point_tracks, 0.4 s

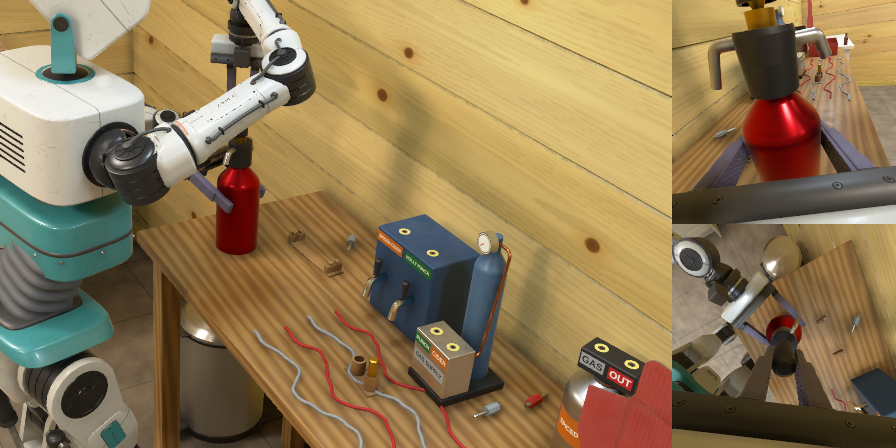R -197 -227 2034, -8 87 49, 100 10 0, 30. L -202 -56 2119, 70 64 -32, -63 34 -70, 91. Base. Camera 1131, 9 -87 -49
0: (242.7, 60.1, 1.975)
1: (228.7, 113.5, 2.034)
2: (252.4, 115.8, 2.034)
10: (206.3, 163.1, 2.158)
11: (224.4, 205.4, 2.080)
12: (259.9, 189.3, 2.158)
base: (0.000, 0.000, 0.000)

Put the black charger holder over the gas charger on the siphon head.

0: (242.6, 62.7, 1.978)
1: (230.4, 116.0, 2.036)
2: (250.4, 117.9, 2.037)
10: (206.4, 163.2, 2.157)
11: (227.2, 204.4, 2.086)
12: (257.6, 190.5, 2.152)
